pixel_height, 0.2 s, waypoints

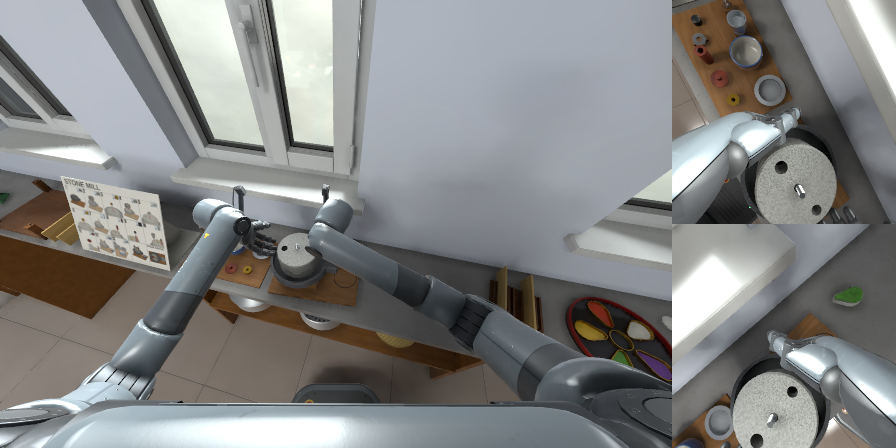R -77 570 419, -75 62 23, 66 72 19, 9, tips 71 87 86, 30 109 119, 6 116 126, -17 102 123. L -178 571 417, 83 54 13, 55 -80 -24, 7, tips 71 -87 86, 30 -110 119, 6 -111 128, -18 -107 121. Base. Head 0 50. Camera 782, 0 77 64, 100 0 0

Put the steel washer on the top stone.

R314233232500500500501t500500500i500499500m500500500r499507498 L274234232500500500503t500500500i500500500m500495498r500498499 B500500500 E501500
